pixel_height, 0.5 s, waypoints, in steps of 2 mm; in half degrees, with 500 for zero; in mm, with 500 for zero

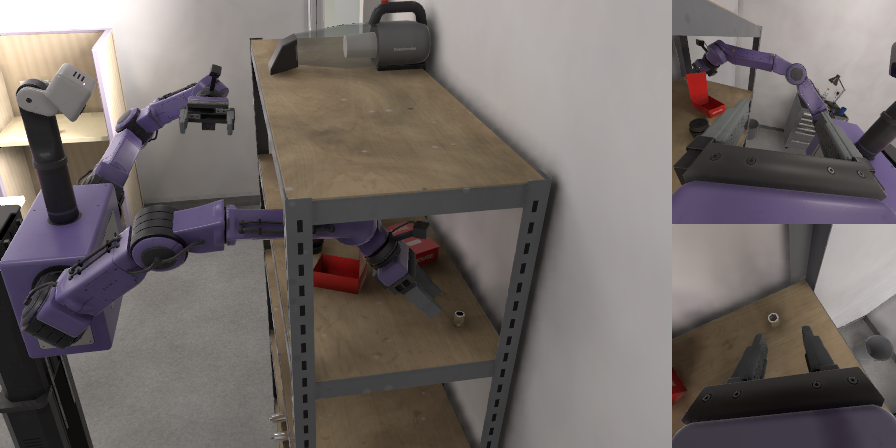R 180 672 886, 69 71 -12, -13 -5 -99, 50. L -294 486 1288, 13 7 -99, -99 -9 -14, 94. Camera 1884, 0 50 87, 100 0 0

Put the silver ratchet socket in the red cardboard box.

R450295608496490493500 L205126699500500500500
